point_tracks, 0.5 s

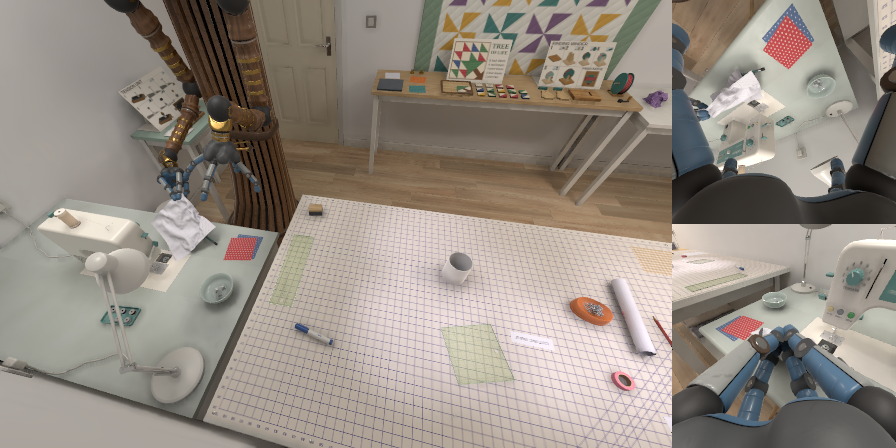R -722 -120 1232, 44 77 -46, -66 63 41, 0, tips 0 -9 183, 12 -1 184, -2 8 183, -14 1 182. L -440 -150 1049, -19 83 52, 98 21 2, 195, tips 0 137 159, 138 0 162, 0 -138 162, -138 0 162. Base. Camera 1811, -4 -65 -76
0: (172.4, 178.3, 1.288)
1: (177.5, 195.1, 1.228)
2: (175.7, 198.0, 1.236)
3: (0.000, -0.009, 0.183)
4: (0.012, -0.001, 0.184)
5: (-0.002, 0.008, 0.183)
6: (-0.014, 0.001, 0.182)
10: (220.5, 154.6, 0.986)
11: (248.7, 190.3, 1.051)
12: (194.0, 178.4, 1.047)
13: (0.000, 0.137, 0.159)
14: (0.138, 0.000, 0.162)
15: (0.000, -0.138, 0.162)
16: (-0.138, 0.000, 0.162)
base: (0.000, 0.000, 0.000)

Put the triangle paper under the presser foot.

0: (180.9, 178.3, 1.367)
1: (186.8, 195.0, 1.313)
2: (185.0, 197.6, 1.321)
3: (0.000, 0.006, 0.175)
4: (-0.011, 0.000, 0.173)
5: (0.000, -0.013, 0.172)
6: (0.005, 0.000, 0.171)
10: (220.5, 154.5, 0.986)
11: (248.8, 190.2, 1.051)
12: (194.0, 178.3, 1.047)
13: (0.000, 0.137, 0.158)
